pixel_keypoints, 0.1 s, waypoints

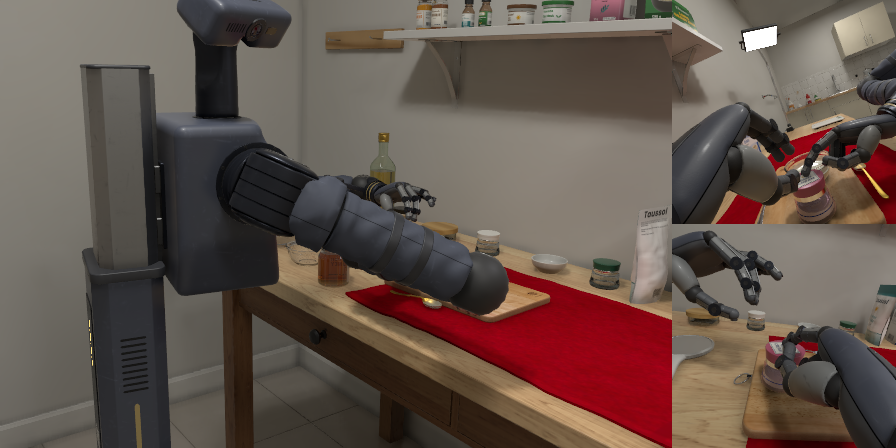R 153 88 1434, 15 53 84, 83 -52 18, 0, tips 33 78 94, 27 107 122, 5 41 64, -10 38 59, -22 37 55. L 160 -11 1497, 25 76 -60, -52 63 58, 17, tips 15 -29 123, 21 -61 125, 4 -60 126, -13 -110 121, -30 -107 101. Base. Camera 1230, 2 -97 -23

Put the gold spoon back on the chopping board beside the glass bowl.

R565515503565564500572557501t501500500i501503499m500500501r499500500l500500500 L549414509561475508568463511t500500500i500501500r500501500l500499500
